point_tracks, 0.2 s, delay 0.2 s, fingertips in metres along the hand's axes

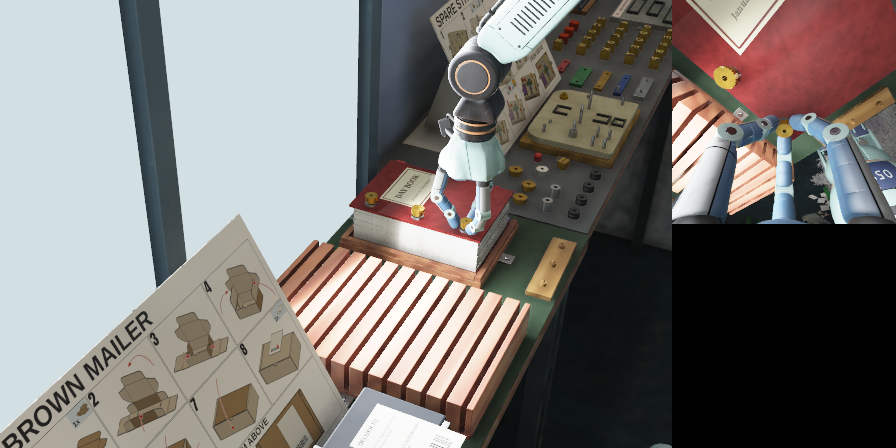R 198 -6 1431, 0 83 55, 98 10 -15, 15, tips 0 -15 147, 14 8 147, -13 8 147. Base. Camera 894, 0 -83 -56
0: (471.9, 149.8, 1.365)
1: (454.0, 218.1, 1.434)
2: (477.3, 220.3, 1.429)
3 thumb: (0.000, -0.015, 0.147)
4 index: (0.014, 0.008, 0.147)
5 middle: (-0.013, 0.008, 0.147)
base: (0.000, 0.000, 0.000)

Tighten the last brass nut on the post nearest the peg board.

0: (471.9, 149.5, 1.364)
1: (450.5, 217.0, 1.435)
2: (480.8, 220.7, 1.427)
3 thumb: (0.000, -0.021, 0.146)
4 index: (0.019, 0.011, 0.147)
5 middle: (-0.018, 0.011, 0.146)
